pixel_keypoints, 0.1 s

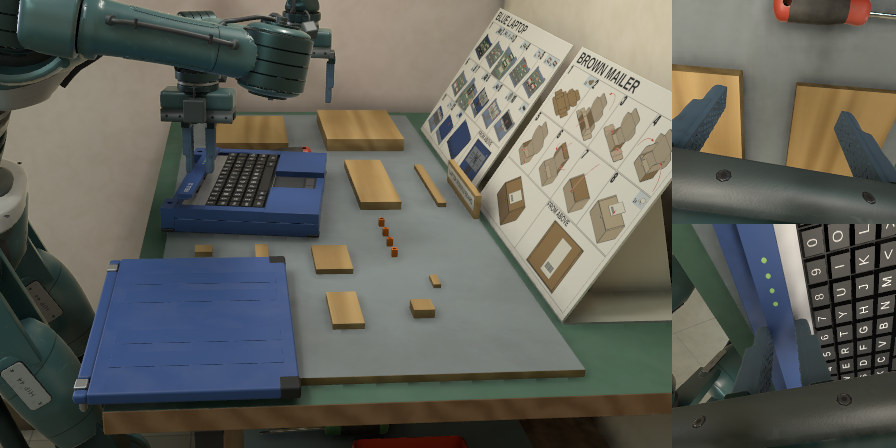R -216 -95 1393, -3 94 34, 100 4 -1, 21. L -68 -242 1632, -4 93 37, -100 -5 1, 96. Base. Camera 506, 3 -93 -37

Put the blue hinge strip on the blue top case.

R362302502355412502374414502 L465209500 B500500500
